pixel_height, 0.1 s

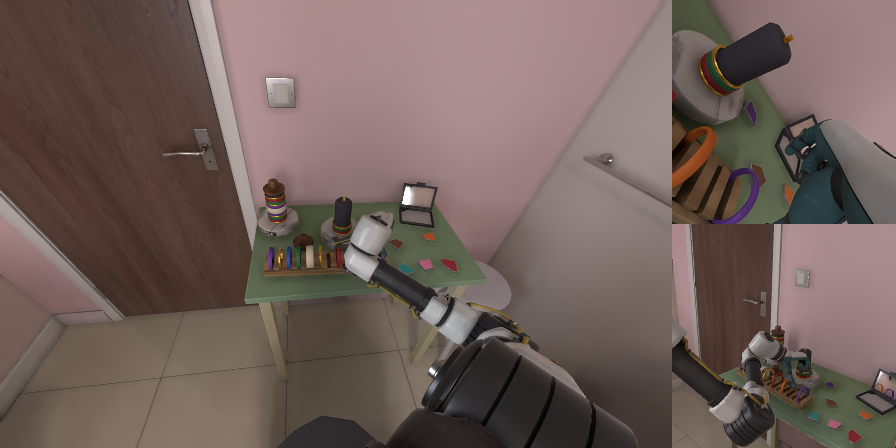R 162 533 552, 44 87 21, -5 -21 98, 56, tips 15 -2 125, 15 95 126, 6 43 74, -10 40 66, -21 39 60. Head -41 38. Camera 650, 3 66 75, 100 -4 0

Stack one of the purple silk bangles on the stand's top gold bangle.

R383242109501501483501t500500500i500500500m500500500r500500499l501500500
